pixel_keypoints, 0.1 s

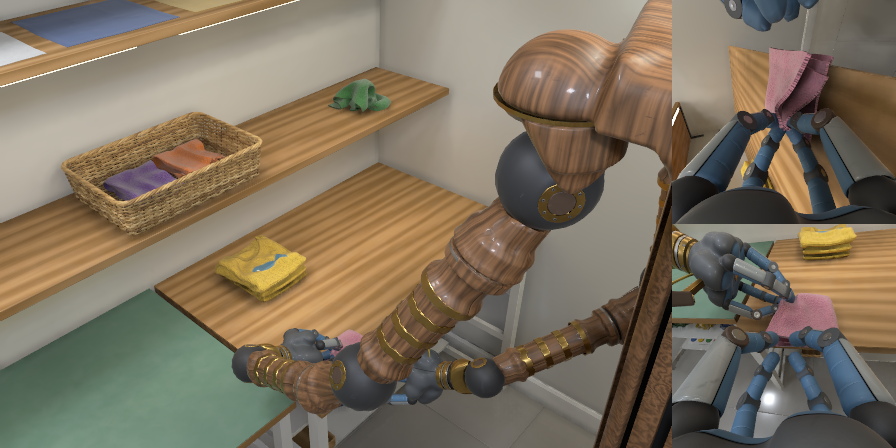R 100 348 1532, -73 11 67, 65 40 65, 28, tips 0 -24 179, 24 0 179, 0 23 178, -23 0 178. L -10 316 1613, 61 6 79, 37 86 -35, 3, tips 0 14 179, 13 -3 178, 0 -9 179, -15 2 179. Base. Camera 1196, -3 -83 -55

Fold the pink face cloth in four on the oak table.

R583722500534713499548722502t500500500i500500500m500500500r500500500 L464695500497692501494683499t500469478i459503466m500542462r544498464 B500500500
